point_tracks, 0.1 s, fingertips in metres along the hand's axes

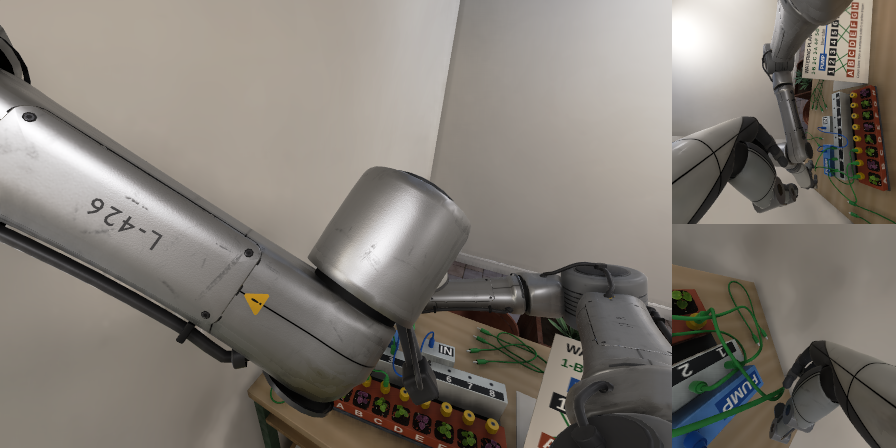R 73 232 791, 22 57 79, -97 6 23, 12, tips 16 31 122, 18 71 123, 7 47 80, -11 43 71. L 66 101 386, -33 47 82, -87 19 -46, 14, tips 15 -29 134, 16 -73 136, 6 -46 80, -11 -44 71. Base. Head -28 28. Camera 737, 0 -88 -47
0: (353.4, 287.7, 0.696)
1: (366.1, 303.8, 0.787)
2: (355.1, 303.7, 0.794)
3 thumb: (0.016, 0.031, 0.122)
4 index: (0.018, 0.071, 0.123)
5 middle: (0.007, 0.047, 0.080)
6 ring: (-0.011, 0.043, 0.071)
10: (436.6, 265.3, 0.288)
11: (372.6, 298.9, 0.378)
12: (391.9, 291.3, 0.393)
13 thumb: (0.015, -0.029, 0.134)
14 index: (0.016, -0.073, 0.136)
15 middle: (0.006, -0.046, 0.080)
16 ring: (-0.011, -0.044, 0.071)
base: (0.000, 0.000, 0.000)
head: (-0.495, 0.490)

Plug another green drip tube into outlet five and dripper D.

0: (375.5, 283.6, 0.727)
1: (382.1, 302.7, 0.815)
2: (371.2, 302.3, 0.821)
5 middle: (0.006, 0.047, 0.080)
6 ring: (-0.011, 0.043, 0.070)
10: (436.5, 265.3, 0.288)
11: (372.4, 298.9, 0.378)
12: (391.8, 291.3, 0.394)
14 index: (0.016, -0.073, 0.135)
15 middle: (0.006, -0.047, 0.081)
16 ring: (-0.011, -0.043, 0.071)
